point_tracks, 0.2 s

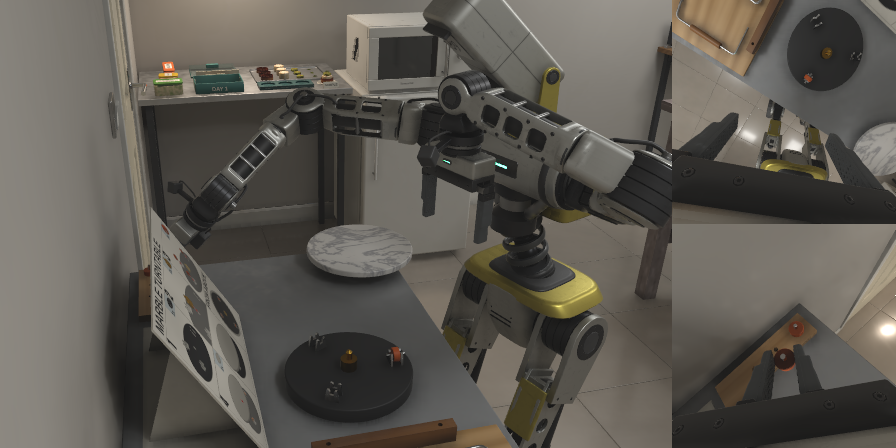R -373 67 1513, -64 63 45, 28 -35 89, 25. L 189 -4 1110, 0 91 42, -56 -35 75, 110. Base. Camera 788, 0 -91 -42
0: (194.6, 219.3, 1.459)
1: (159.3, 257.9, 1.493)
2: (169.6, 249.9, 1.533)
10: (458.7, 149.2, 1.059)
11: (425.9, 206.8, 1.158)
12: (481.9, 235.2, 1.061)
base: (0.000, 0.000, 0.000)

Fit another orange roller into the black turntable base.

0: (210.4, 203.5, 1.450)
1: (183.4, 247.9, 1.487)
2: (188.2, 245.3, 1.506)
